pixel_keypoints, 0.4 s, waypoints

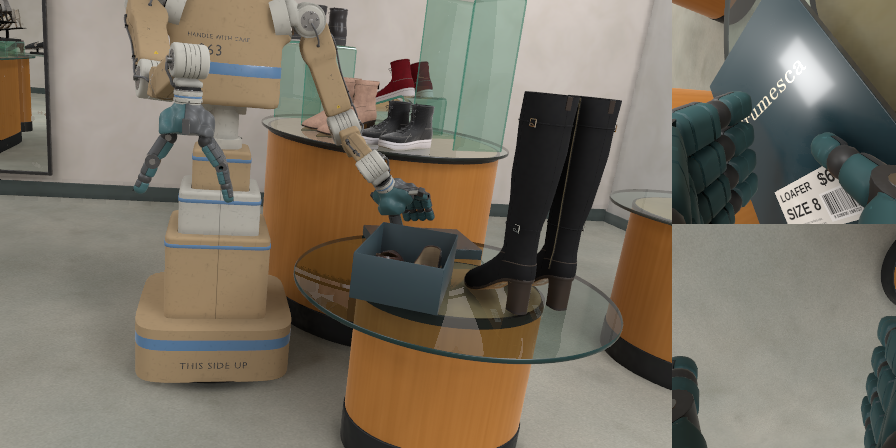R -332 -86 1300, -10 96 27, 98 4 21, 156, tips 0 -96 181, 43 93 184, 14 93 184, -14 93 184, -43 93 184. L 240 2 1824, 52 62 59, -39 78 -49, 52, tips 0 39 180, 43 -38 183, 14 -38 183, -14 -38 183, -43 -38 183. Camera 548, 9 -96 -27

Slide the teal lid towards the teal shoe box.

R351360500 L536462503549516501559483505t500517501i500500500m500500500r500500500l500500500
